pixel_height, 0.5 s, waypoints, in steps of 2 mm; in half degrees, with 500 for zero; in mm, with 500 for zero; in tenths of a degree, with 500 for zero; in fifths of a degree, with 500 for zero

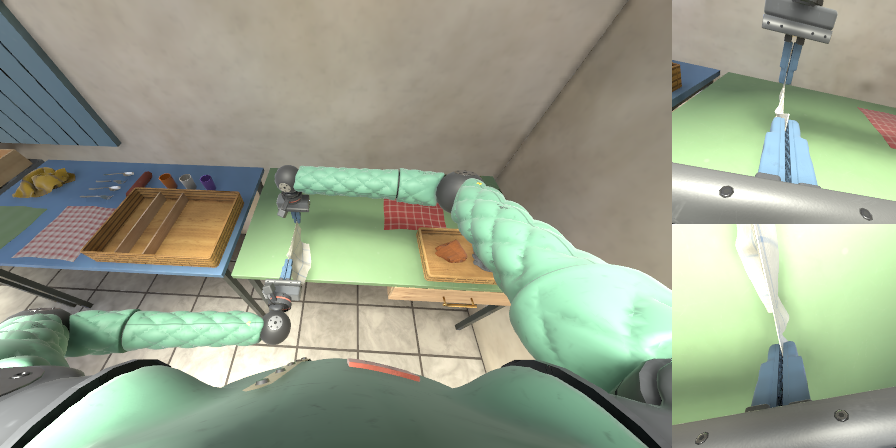R -150 691 551, 0 100 0, -100 0 4, 2. L -160 691 361, 5 7 100, 100 2 -5, 2. Base. Head 0 52. Camera 1668, 0 79 61, 100 0 0

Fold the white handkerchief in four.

R287222475500500500499 L278265475500500503498 B500500500 E501500
